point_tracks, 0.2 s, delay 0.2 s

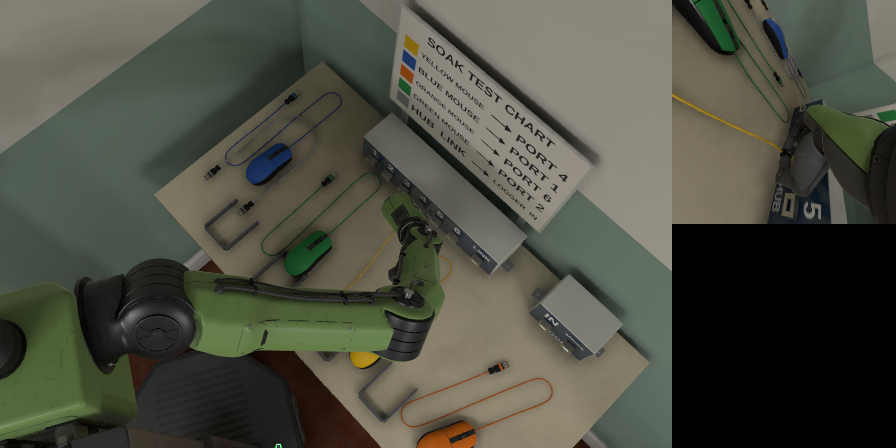R 156 -16 1433, 37 3 93, -60 -75 26, 2, tips 15 35 106, 18 59 107, 6 45 62, -10 44 56. Base. Camera 1376, -1 -35 -94
0: (390.5, 213.5, 1.321)
1: (409.9, 219.6, 1.430)
2: (403.4, 212.0, 1.436)
3: (0.015, 0.035, 0.106)
4: (0.018, 0.059, 0.107)
5: (0.006, 0.045, 0.062)
6: (-0.010, 0.044, 0.056)
base: (0.000, 0.000, 0.000)

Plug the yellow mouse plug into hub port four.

0: (391.3, 213.0, 1.323)
1: (410.8, 218.1, 1.431)
2: (405.0, 211.3, 1.436)
3: (0.016, 0.042, 0.103)
4: (0.020, 0.050, 0.101)
6: (-0.010, 0.043, 0.055)
